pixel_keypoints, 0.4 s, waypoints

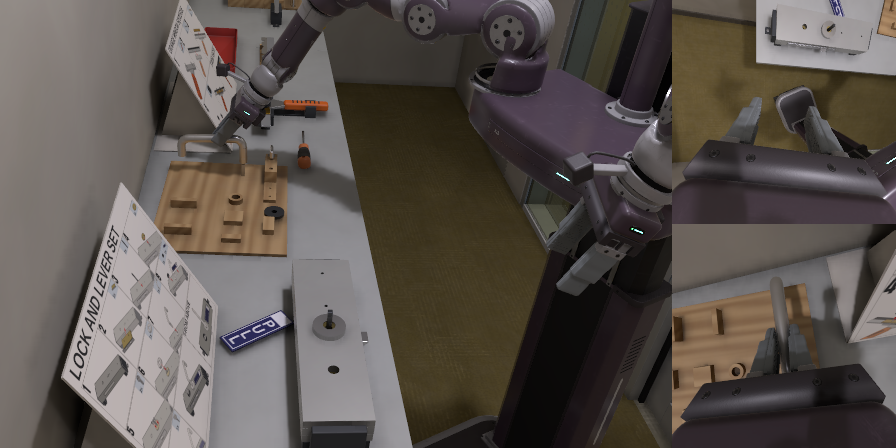R -265 -199 1629, -65 64 41, -5 -57 82, 18. L 278 47 861, -41 67 62, 5 -67 74, 60. Base. Camera 879, 8 -82 -56

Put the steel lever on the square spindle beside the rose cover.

R417277476385339481385333472 L794453500 B500500500
